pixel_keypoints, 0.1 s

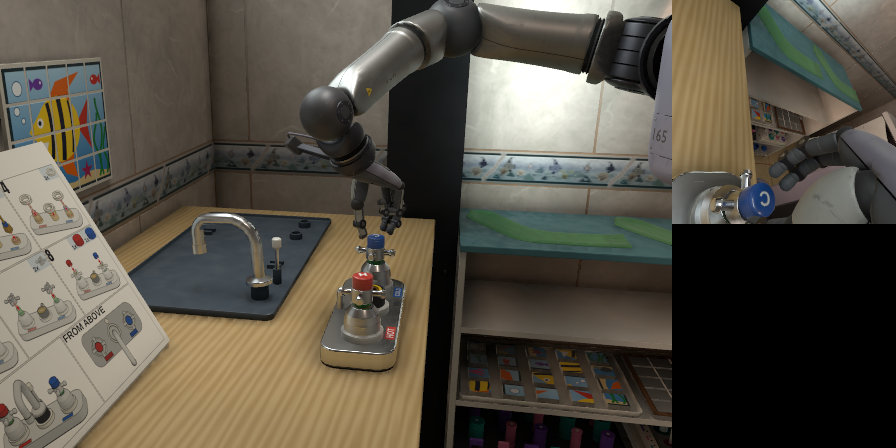R 58 6 926, 0 96 29, 81 -17 56, 33, tips 13 17 105, 20 62 105, 5 62 105, -8 34 55. Base. Camera 396, 1 -96 -29

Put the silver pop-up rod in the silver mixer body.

R527370504516494504535485504t500504500i500497500m500495500r500500500 B500500500
